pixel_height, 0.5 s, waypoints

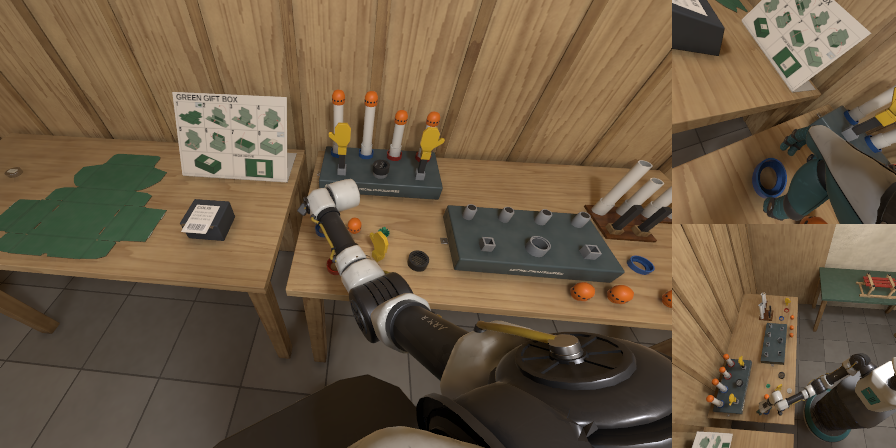R -39 678 611, -1 100 0, -41 0 91, 70, tips 15 5 124, 24 89 125, 6 90 125, -10 40 66, -21 39 60. Base. Head -25 48. Camera 721, 0 75 66, 100 0 0

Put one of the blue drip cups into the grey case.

R323226017501500499501t500500500i500500500r500500500l500500500
